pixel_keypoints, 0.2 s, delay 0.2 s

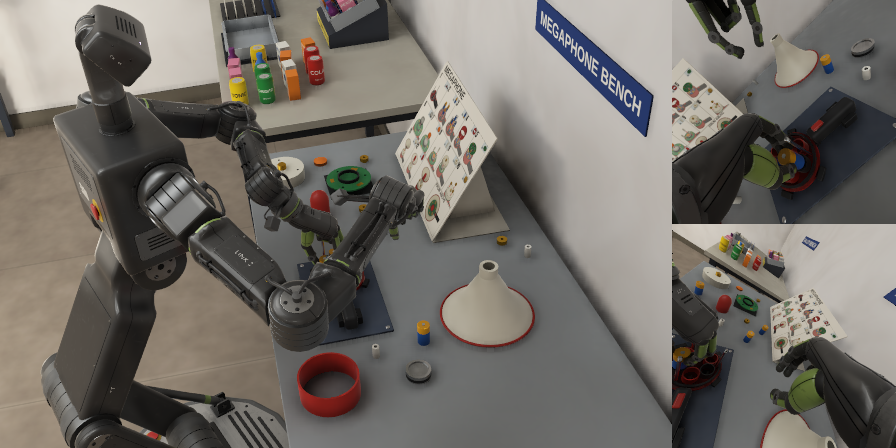R 125 4 1600, 11 66 74, 19 -74 64, 26, tips 16 26 125, 24 66 125, 6 67 126, -10 41 66, -21 39 60. L -24 80 1722, 11 81 58, -99 8 6, 18, tips 16 -29 124, 23 -62 125, 7 -63 125, -10 -43 56, -22 -42 51. Base. Camera 1163, -8 -80 -59

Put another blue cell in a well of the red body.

R556441500558516499561487501t500499500m500500500r500500500l500500500 L483492503484558503494557503t501484495i499507498m499508496r500500500l501501501
